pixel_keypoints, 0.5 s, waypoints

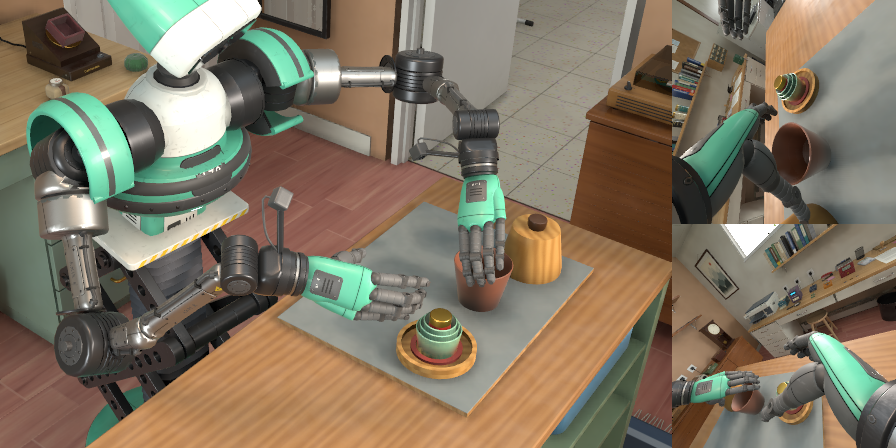R 76 65 1330, 63 -8 77, 73 39 -56, 96, tips 15 -10 124, 21 104 125, 4 103 126, -12 104 122, -28 101 104. L 242 57 1558, 27 85 46, 26 -52 81, 96, tips 15 32 111, 21 -125 111, 4 -125 113, -12 -126 109, -28 -116 93. Base. Camera 1877, 3 -83 -55

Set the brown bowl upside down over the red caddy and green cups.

R499583500t500500501i500500500m500500500r500500500l500502499 L628469506647533505638590505t500486509i500515510m500515511r500515510l500509507 B500500500
